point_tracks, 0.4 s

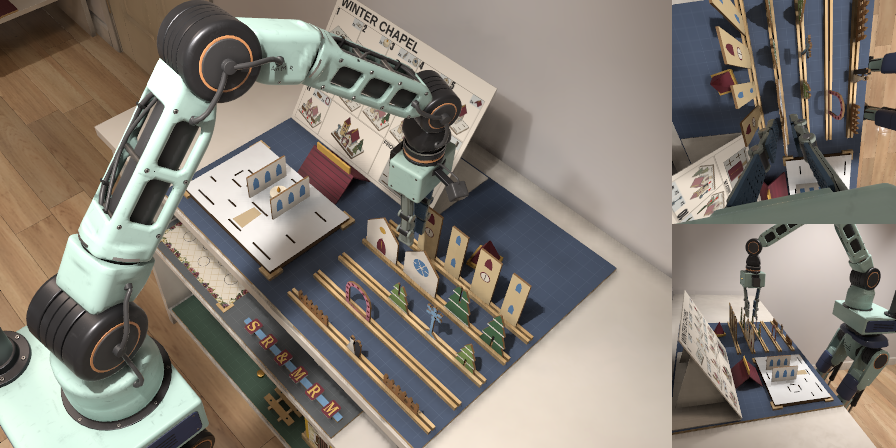R 131 8 1207, -1 64 77, -64 59 -49, 22. Base. Camera 1914, 0 -64 -77
0: (418.7, 179.1, 1.115)
1: (419.0, 220.3, 1.217)
2: (404.5, 234.7, 1.197)
base: (0.000, 0.000, 0.000)

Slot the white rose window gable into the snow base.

0: (432.6, 191.1, 1.110)
1: (433.4, 232.4, 1.211)
2: (416.3, 245.2, 1.193)
